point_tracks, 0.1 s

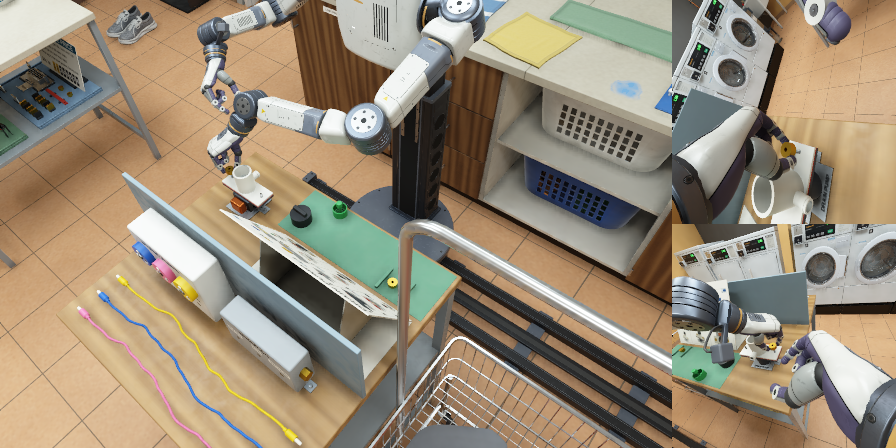R -295 -337 1498, 61 77 20, -65 63 -42, 21, tips 15 22 124, 15 72 125, 6 43 75, -10 40 67, -21 39 60. L -299 -154 1473, 9 75 65, 99 -10 -3, 11, tips 15 -28 124, 16 -63 125, 6 -45 63, -11 -43 56, -22 -42 51. Base. Camera 1146, -8 -60 -79
0: (203.3, 69.6, 1.475)
1: (236.6, 100.5, 1.507)
2: (225.9, 108.3, 1.490)
3: (0.015, 0.022, 0.124)
4: (0.015, 0.072, 0.125)
5: (0.006, 0.043, 0.075)
6: (-0.010, 0.040, 0.067)
7: (-0.021, 0.039, 0.060)
10: (217.7, 130.4, 1.395)
11: (233.4, 167.1, 1.473)
12: (222.6, 168.2, 1.474)
13: (0.015, -0.028, 0.124)
14: (0.016, -0.063, 0.125)
15: (0.006, -0.045, 0.063)
16: (-0.011, -0.043, 0.056)
17: (-0.022, -0.042, 0.051)
base: (0.000, 0.000, 0.000)

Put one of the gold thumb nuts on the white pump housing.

0: (203.3, 69.6, 1.475)
1: (236.7, 100.4, 1.507)
2: (225.9, 108.3, 1.490)
3: (0.015, 0.021, 0.124)
4: (0.015, 0.073, 0.125)
5: (0.006, 0.044, 0.074)
6: (-0.010, 0.040, 0.066)
10: (217.9, 130.8, 1.396)
11: (231.9, 167.6, 1.474)
12: (224.9, 168.4, 1.475)
13: (0.016, -0.040, 0.121)
14: (0.017, -0.052, 0.122)
